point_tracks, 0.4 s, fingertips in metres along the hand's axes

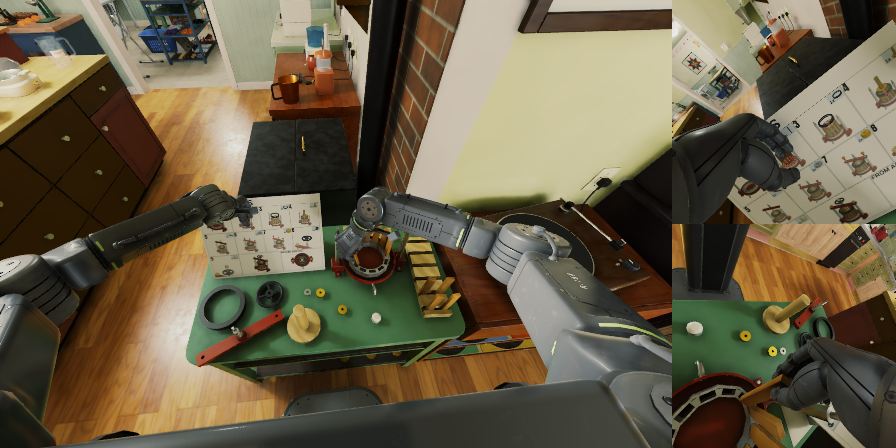R 49 87 710, 15 38 91, -79 60 -12, 5, tips 12 29 104, 20 46 106, 5 47 105, -8 34 48, -18 34 44. L -263 -12 723, 5 61 79, 16 78 -60, 20, tips 12 -23 105, 20 -55 106, 5 -56 105, -8 -33 56, -18 -33 50. Base. Head -6 52. Camera 788, 0 -62 -79
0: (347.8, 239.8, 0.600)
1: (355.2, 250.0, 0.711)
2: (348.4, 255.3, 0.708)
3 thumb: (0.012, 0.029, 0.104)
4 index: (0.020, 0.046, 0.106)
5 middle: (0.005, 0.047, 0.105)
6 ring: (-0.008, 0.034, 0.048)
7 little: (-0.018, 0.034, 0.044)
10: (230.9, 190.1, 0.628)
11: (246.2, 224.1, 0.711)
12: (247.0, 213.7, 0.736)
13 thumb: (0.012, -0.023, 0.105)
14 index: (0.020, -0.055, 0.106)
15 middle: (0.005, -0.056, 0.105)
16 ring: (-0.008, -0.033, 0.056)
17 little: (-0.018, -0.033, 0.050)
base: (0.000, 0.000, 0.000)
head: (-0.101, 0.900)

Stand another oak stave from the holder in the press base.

0: (349.4, 240.9, 0.603)
1: (354.9, 251.4, 0.714)
2: (349.3, 255.2, 0.712)
3 thumb: (0.014, 0.041, 0.101)
4 index: (0.018, 0.039, 0.103)
5 middle: (0.004, 0.041, 0.103)
6 ring: (-0.009, 0.034, 0.048)
7 little: (-0.017, 0.034, 0.043)
10: (230.9, 190.1, 0.628)
11: (246.2, 224.1, 0.711)
12: (246.9, 213.7, 0.736)
13 thumb: (0.013, -0.023, 0.105)
14 index: (0.020, -0.054, 0.106)
17 little: (-0.017, -0.033, 0.050)
